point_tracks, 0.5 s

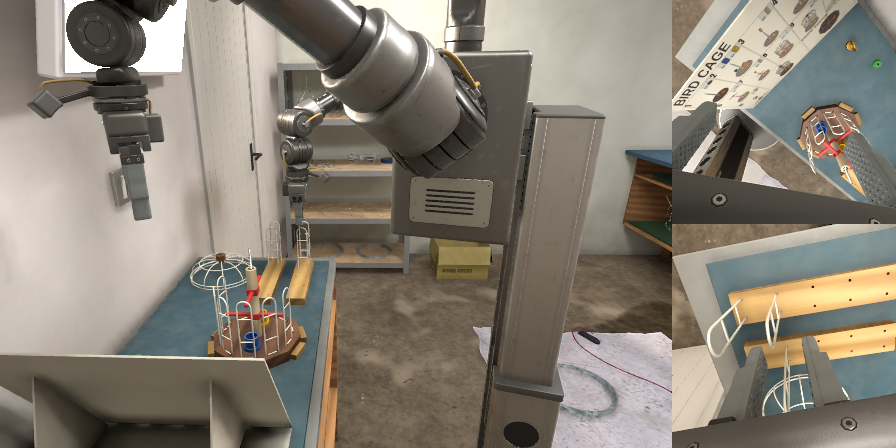R -111 -15 1293, 1 94 34, 1 34 -94, 32. L -277 -35 594, 1 94 34, -48 -30 83, 110. Base. Camera 1451, -1 -94 -34
0: (296.8, 179.5, 1.252)
1: (299.0, 215.2, 1.317)
2: (297.9, 220.8, 1.269)
10: (121.0, 109.2, 0.553)
11: (132.8, 187.2, 0.647)
12: (141.3, 210.3, 0.540)
base: (0.000, 0.000, 0.000)

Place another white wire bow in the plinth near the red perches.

0: (299.1, 189.7, 1.271)
1: (301.5, 224.4, 1.336)
2: (299.6, 230.2, 1.288)
10: (120.2, 109.6, 0.552)
11: (132.2, 187.6, 0.647)
12: (140.6, 210.9, 0.539)
